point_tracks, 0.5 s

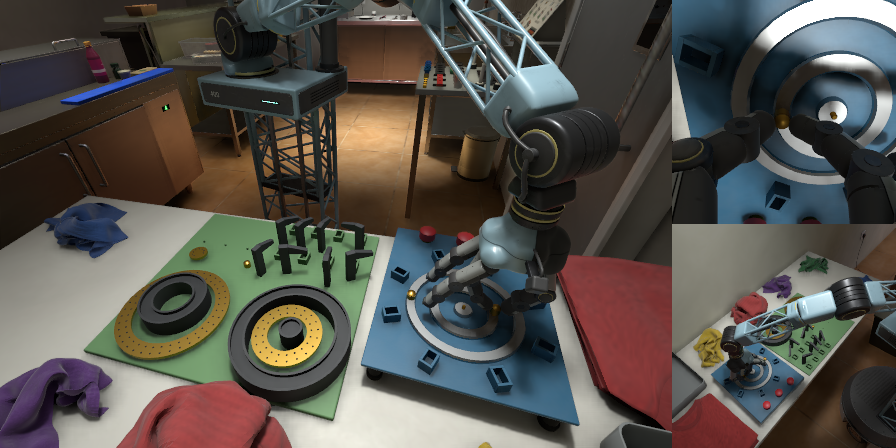R 272 130 552, 3 80 61, -95 -16 26, 11, tips 0 -20 176, 30 108 169, 0 14 178, -30 108 169. Camera 533, -3 -80 -60
0: (518.5, 246.9, 0.480)
1: (506.4, 302.4, 0.549)
2: (486.6, 298.4, 0.556)
3: (0.000, -0.020, 0.176)
4: (0.030, 0.108, 0.169)
5: (0.000, 0.014, 0.178)
6: (-0.030, 0.108, 0.169)

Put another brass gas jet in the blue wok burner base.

0: (517.3, 250.6, 0.484)
1: (501.9, 304.6, 0.554)
2: (489.2, 301.9, 0.559)
3: (0.000, -0.015, 0.175)
5: (0.000, 0.008, 0.176)
